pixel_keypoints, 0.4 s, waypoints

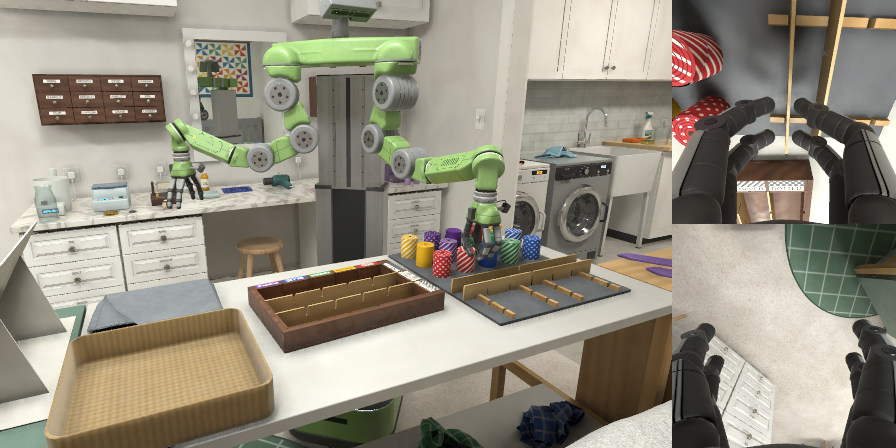R -557 -87 1668, 1 96 27, -27 26 -93, 126, tips 18 -74 147, 18 74 147, -18 74 147, -18 -74 147. L 402 82 1250, 0 96 27, 40 25 -88, 17, tips 18 16 146, 18 -17 147, -18 -17 146, -18 17 146. Base. Camera 535, -1 -96 -27

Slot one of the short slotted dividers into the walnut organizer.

R347416500361458500339470500t500500500i500500500m500500500r500500500 L653490507656555504644547510i500500500m500501500r500500500 B500500500
